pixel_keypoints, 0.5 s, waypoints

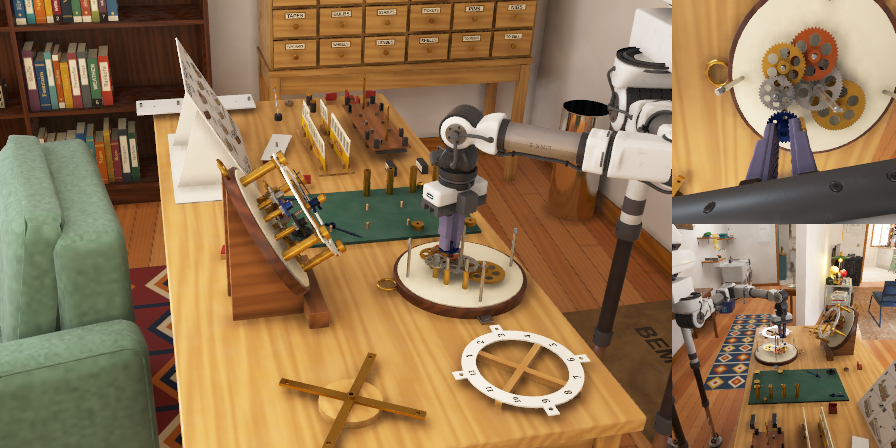R 208 32 1497, -3 88 48, 85 -23 47, 13. Base. Camera 848, 2 -88 -48

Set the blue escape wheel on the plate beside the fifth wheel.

R618442502608533504616528500 B500500500
